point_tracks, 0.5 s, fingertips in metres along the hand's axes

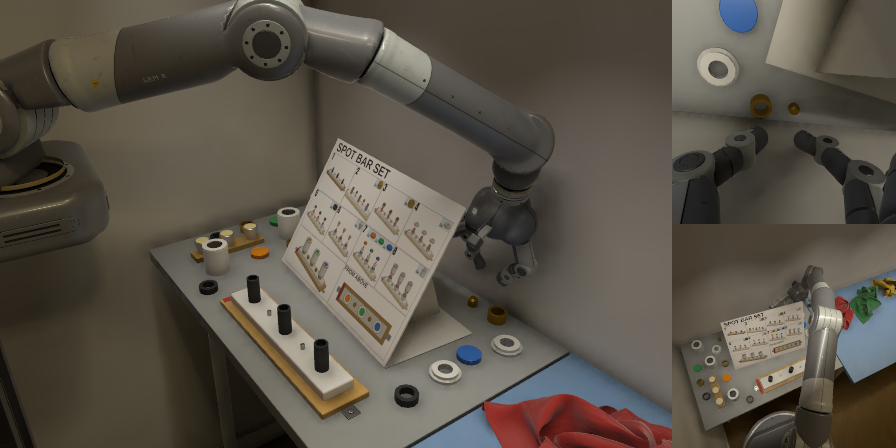R 278 76 1055, 1 71 71, -71 -49 51, 27, tips 0 -29 175, 30 121 160, 0 21 177, -30 121 160. Camera 664, -2 -90 -45
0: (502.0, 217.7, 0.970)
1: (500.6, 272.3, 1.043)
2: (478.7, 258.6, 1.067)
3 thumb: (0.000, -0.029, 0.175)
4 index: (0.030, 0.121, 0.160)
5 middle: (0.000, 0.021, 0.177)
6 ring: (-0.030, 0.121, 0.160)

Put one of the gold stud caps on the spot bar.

0: (473.5, 227.4, 1.045)
1: (484.4, 280.0, 1.107)
2: (459.4, 272.7, 1.130)
3 thumb: (0.000, -0.028, 0.176)
4 index: (0.030, 0.125, 0.156)
5 middle: (0.000, 0.025, 0.178)
6 ring: (-0.030, 0.125, 0.156)
